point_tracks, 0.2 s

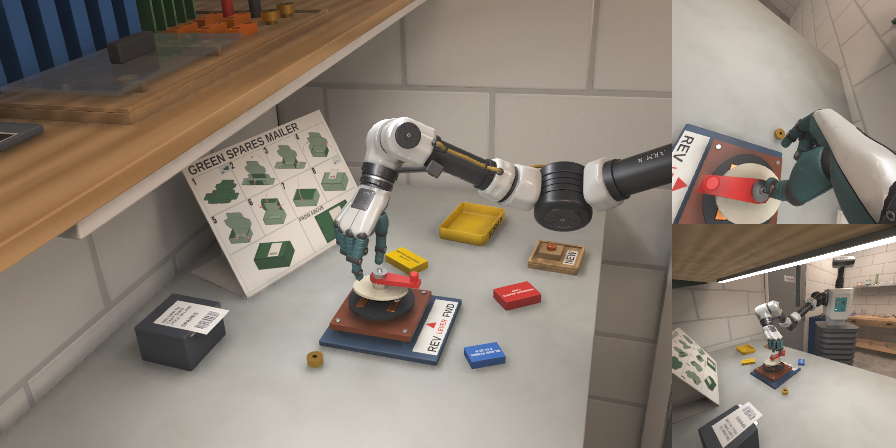R 58 73 1213, 7 89 45, -60 40 -69, 29, tips 15 16 124, 15 77 125, 6 43 74, -10 40 66, -21 39 60. Base. Camera 1620, -8 -89 -45
0: (364.2, 203.2, 1.159)
1: (375.7, 258.4, 1.230)
2: (360.1, 270.8, 1.196)
3: (0.015, 0.016, 0.124)
4: (0.015, 0.077, 0.125)
5: (0.006, 0.043, 0.074)
6: (-0.010, 0.040, 0.066)
7: (-0.021, 0.039, 0.060)
base: (0.000, 0.000, 0.000)

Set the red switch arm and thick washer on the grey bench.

0: (378.8, 195.1, 1.173)
1: (386.5, 250.8, 1.244)
2: (377.8, 262.0, 1.210)
3: (0.016, 0.023, 0.123)
4: (0.016, 0.070, 0.124)
5: (0.006, 0.043, 0.073)
6: (-0.010, 0.040, 0.065)
7: (-0.021, 0.039, 0.059)
